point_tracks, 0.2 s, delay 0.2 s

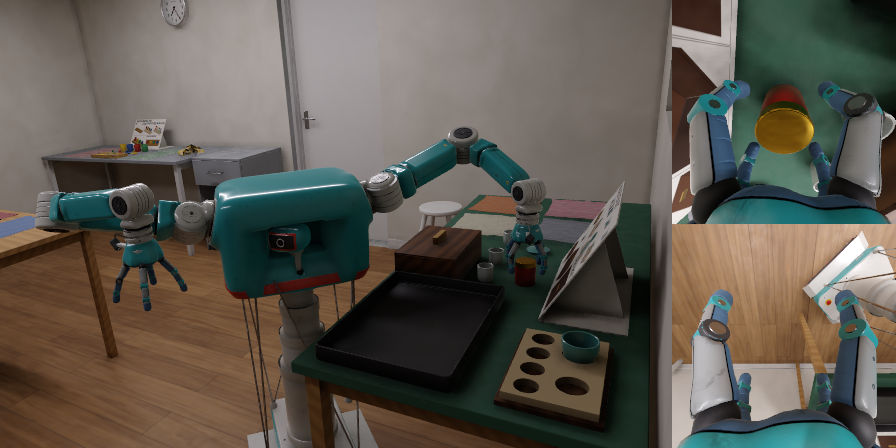R -419 155 1156, 8 95 30, 97 -14 22, 126, tips 0 -73 123, 72 0 123, 0 72 123, -72 0 123. L 537 117 1448, 7 96 28, -86 20 -46, 94, tips 0 54 123, 54 0 123, 0 -54 123, -54 0 123. Base. Camera 635, -8 -95 -29
0: (139.4, 241.5, 1.120)
1: (115.3, 297.2, 1.140)
2: (182.8, 285.9, 1.172)
3: (0.000, -0.073, 0.123)
4: (0.072, 0.000, 0.123)
5: (0.000, 0.072, 0.123)
6: (-0.072, 0.000, 0.123)
10: (526.2, 223.7, 1.414)
11: (510.4, 269.1, 1.421)
12: (538.4, 259.6, 1.474)
13: (0.000, 0.054, 0.123)
14: (0.054, 0.000, 0.123)
15: (0.000, -0.054, 0.123)
16: (-0.054, 0.000, 0.123)
base: (0.000, 0.000, 0.000)

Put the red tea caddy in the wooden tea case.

0: (139.4, 241.6, 1.120)
1: (115.3, 297.2, 1.140)
2: (182.8, 286.0, 1.172)
10: (526.1, 224.2, 1.415)
11: (510.3, 269.5, 1.422)
12: (538.4, 260.0, 1.475)
14: (0.055, 0.000, 0.123)
base: (0.000, 0.000, -0.001)
